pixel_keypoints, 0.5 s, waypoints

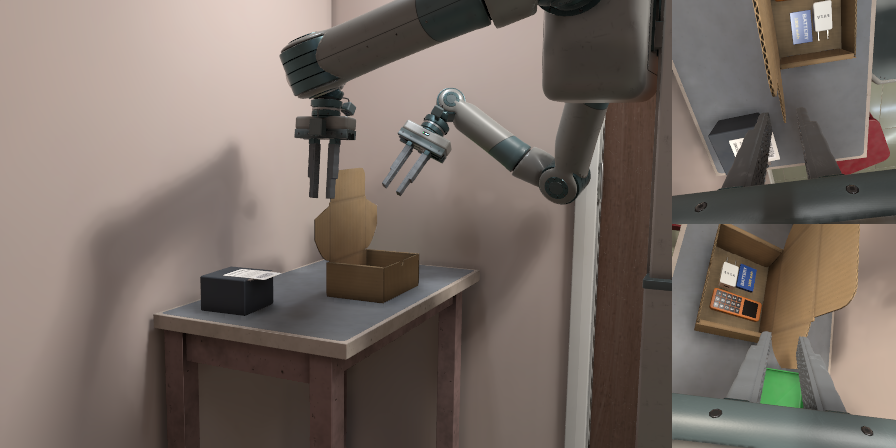R 143 -94 1877, -57 80 -18, -80 -48 37, 30. L -31 -68 1663, -5 100 4, 88 6 -47, 30. Base. Camera 392, 0 -99 -13

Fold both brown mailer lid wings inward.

R582385499564449499547435499 L487372499494454499474453499 B501501501
